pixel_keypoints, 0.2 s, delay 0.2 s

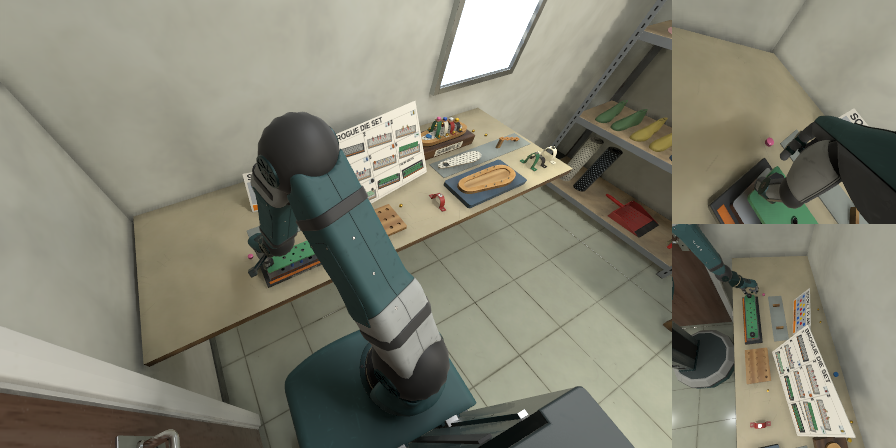R -224 109 867, 0 62 79, -68 -58 45, 23, tips 27 22 124, 15 76 126, 6 44 74. Base. Head -23 52. Camera 1621, 0 -62 -79

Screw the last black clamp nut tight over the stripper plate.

R413522488428563488418548492t486495500i500503500m500500499 B500500499 E501500
